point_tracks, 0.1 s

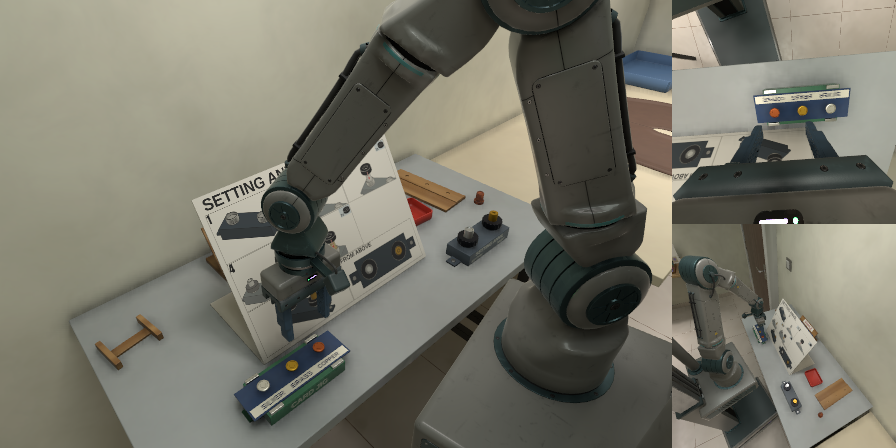R -47 150 706, 2 81 59, -75 40 -53, 60. Base. Camera 647, -2 -81 -59
0: (299.9, 260.5, 0.636)
1: (324.6, 306.2, 0.728)
2: (284.0, 332.7, 0.685)
base: (0.000, 0.000, 0.000)

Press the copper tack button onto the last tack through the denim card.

0: (291.8, 253.9, 0.620)
1: (318.4, 301.6, 0.711)
2: (276.5, 328.5, 0.669)
